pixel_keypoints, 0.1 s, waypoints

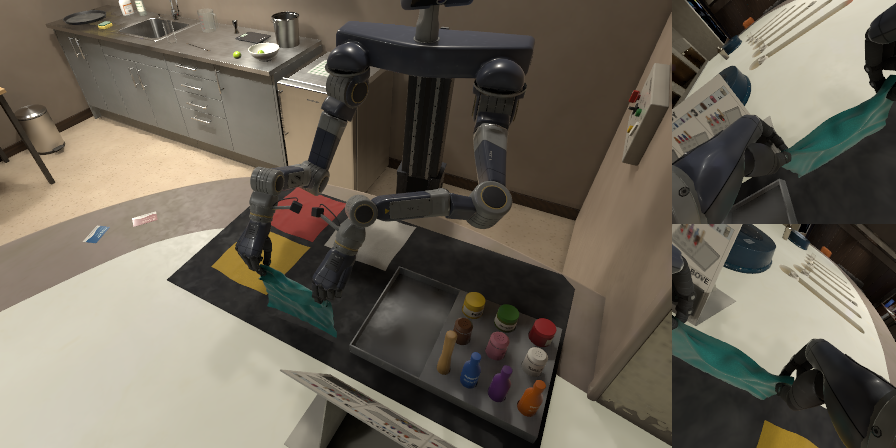R -189 123 1108, 14 79 60, -50 58 -64, 0, tips 14 40 123, 17 53 123, 7 45 63, -10 43 56, -22 42 51. L -29 175 1041, -7 71 70, 53 -57 63, 0, tips 15 -50 123, 15 -65 125, 7 -46 63, -10 -43 56, -22 -42 51. Base. Camera 989, -4 -74 -67

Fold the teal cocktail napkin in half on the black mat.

R416516500430564501426571501t504520492i504481491m500499501r500500500l501500501 L490558499491597502484609498t502487495i502517494m500500500r500500500l500500500 B500500500
